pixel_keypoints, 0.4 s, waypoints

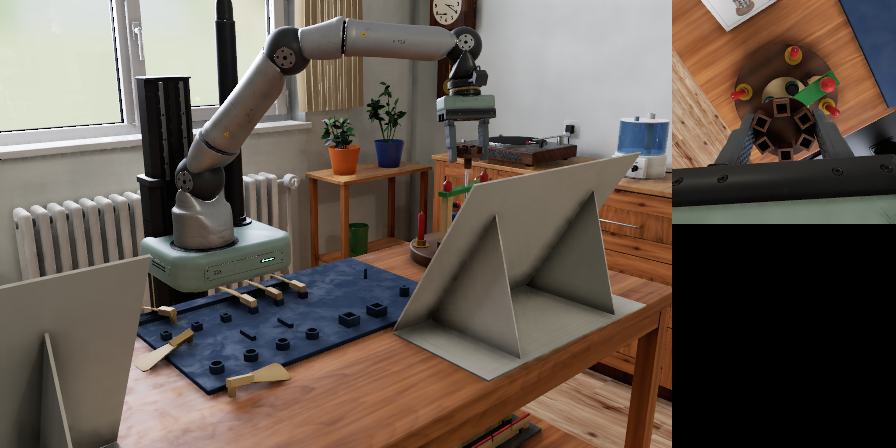R 273 -142 1297, 6 100 5, -97 7 -23, 57. Base. Camera 431, -1 -96 -26

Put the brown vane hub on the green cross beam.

R627316502645402501615405503 B500500500
